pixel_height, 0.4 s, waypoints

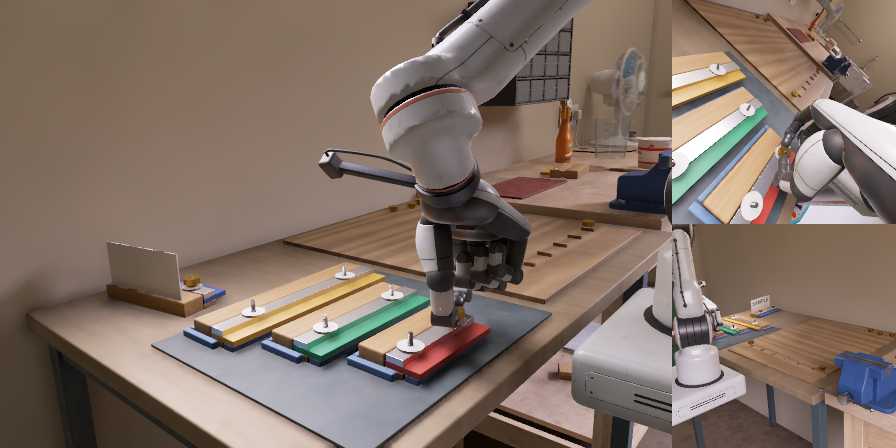R 135 283 641, 1 100 -1, 53 0 85, 5, tips 22 48 154, 28 85 156, 9 64 89, -14 61 79, -31 59 72. Camera 317, -1 24 97, 100 4 0

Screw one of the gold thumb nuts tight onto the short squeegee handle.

R455319034500501500503t500497500i500503500m500500500r499500500l501500500
